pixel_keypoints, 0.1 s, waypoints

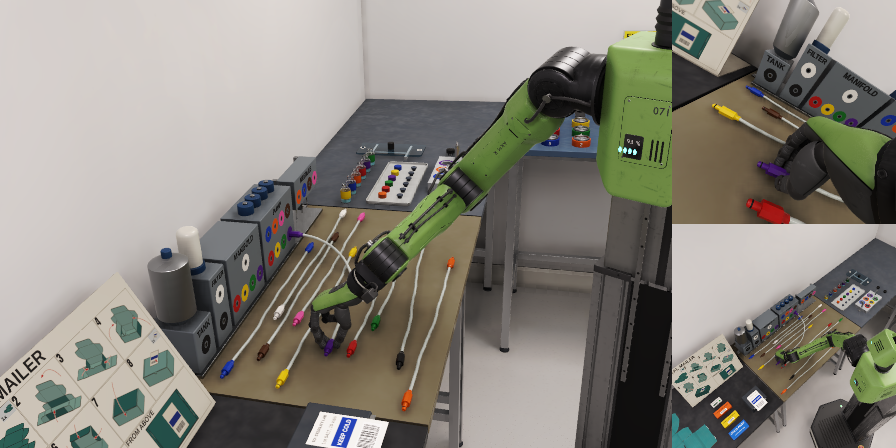R -13 237 1462, -2 92 38, -93 -15 33, 8, tips 13 34 124, 24 57 125, 6 57 125, -10 40 59. Base. Camera 1720, -6 -90 -43

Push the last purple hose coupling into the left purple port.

R492593503495673504486670502t503505498i499500499m501501499r500500504 B500500500
